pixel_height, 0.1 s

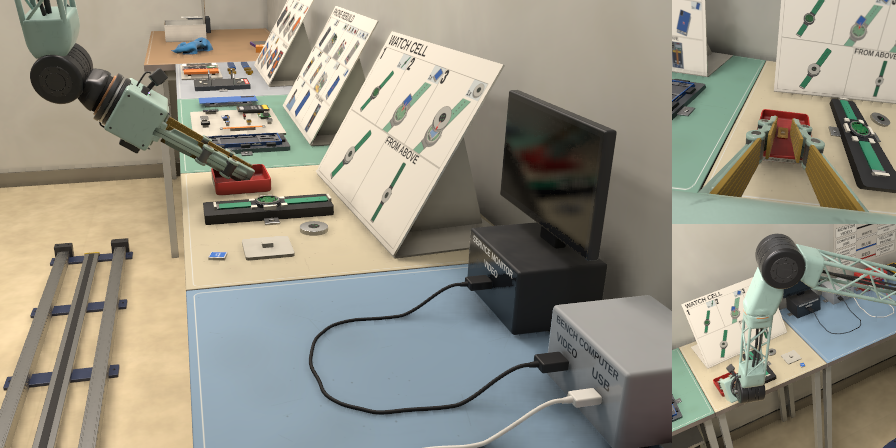R -181 383 1259, 81 55 17, 21 -1 -98, 28. Base. Camera 414, 0 36 93, 100 0 0

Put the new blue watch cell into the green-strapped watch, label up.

R237161047500500500506 B500500500
